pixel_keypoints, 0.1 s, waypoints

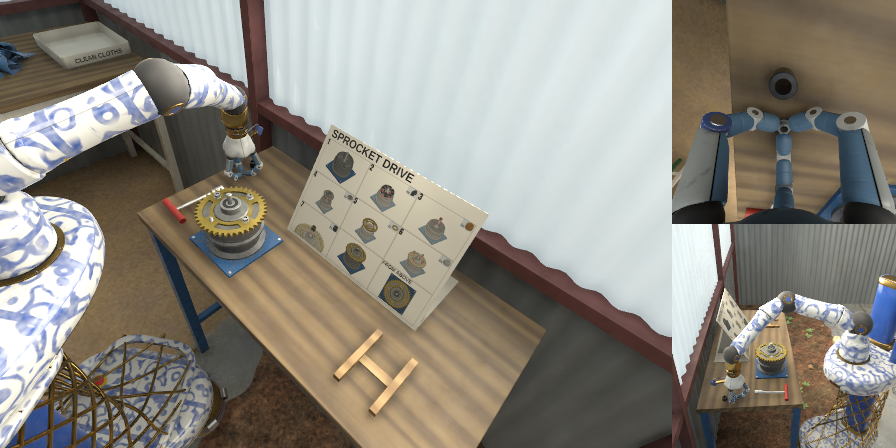R -288 -151 1172, -7 69 72, 46 66 -59, 12, tips 0 -14 132, 12 7 132, -12 7 132. Base. Camera 756, 7 -69 -72

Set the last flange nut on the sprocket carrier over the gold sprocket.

R401368486405415484406421490t500502499i496498497m504498497 B499500500
